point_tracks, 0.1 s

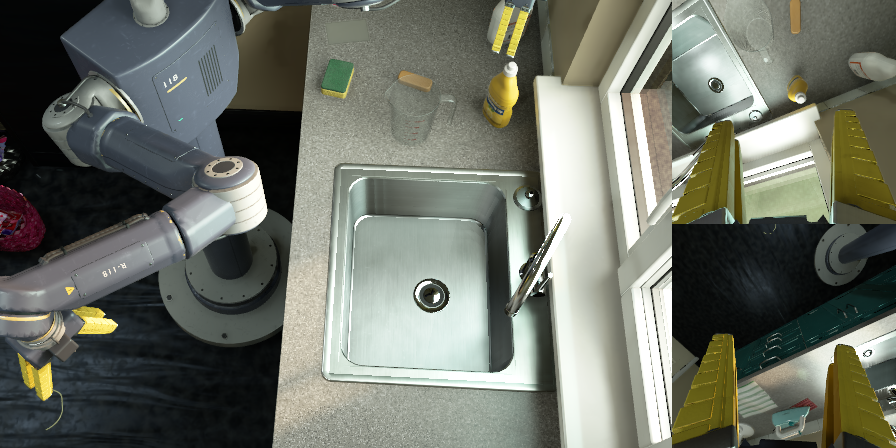R -424 212 1185, 1 44 90, 63 -70 34, 110. L 361 -402 1502, 1 44 90, 36 -84 40, 110. Camera 2457, -1 -44 -90
0: (46.1, 331.8, 1.077)
1: (42.3, 385.5, 1.163)
2: (102.5, 324.1, 1.207)
10: (524.2, -15.9, 1.394)
11: (519.4, 4.0, 1.528)
12: (502.5, 50.5, 1.475)

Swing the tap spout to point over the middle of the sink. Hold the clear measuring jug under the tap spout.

0: (50.8, 331.2, 1.074)
1: (51.6, 375.2, 1.166)
2: (94.7, 333.8, 1.198)
10: (523.0, -15.5, 1.397)
11: (516.2, 12.0, 1.523)
12: (504.3, 43.7, 1.486)
